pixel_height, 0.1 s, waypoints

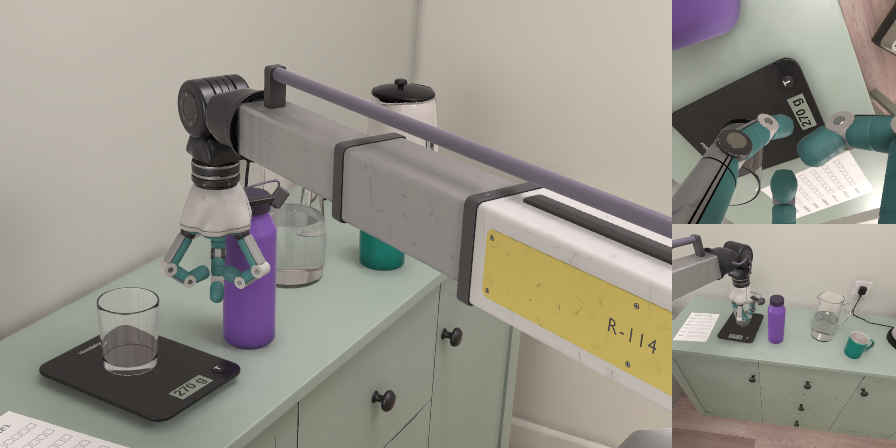R -132 601 1281, 0 100 0, 2 0 -100, 10, tips 0 0 146, 17 10 108, -17 10 108. Camera 730, 1 37 93, 100 -3 0

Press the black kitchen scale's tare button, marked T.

R215257177500500500501t500500500i500500500m500500500
